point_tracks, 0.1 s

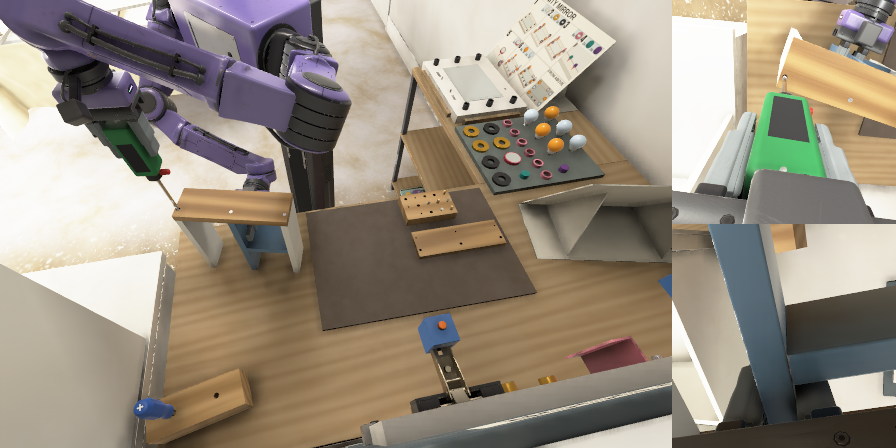R -225 25 779, -7 83 -56, 100 5 -5, 20. L -346 -133 552, 1 56 83, 100 -7 4, 46. Base. Camera 799, -2 -56 -83
0: (253.3, 194.7, 0.846)
1: (234.6, 232.6, 0.780)
2: (250.9, 233.5, 0.778)
10: (90.0, 81.5, 0.453)
11: (154.1, 144.8, 0.554)
12: (114.9, 147.3, 0.551)
base: (0.000, 0.000, 0.000)

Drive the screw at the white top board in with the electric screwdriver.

0: (253.3, 194.9, 0.846)
1: (238.7, 233.0, 0.779)
2: (246.7, 233.4, 0.778)
10: (93.9, 89.9, 0.462)
11: (154.1, 150.6, 0.562)
12: (121.7, 152.8, 0.560)
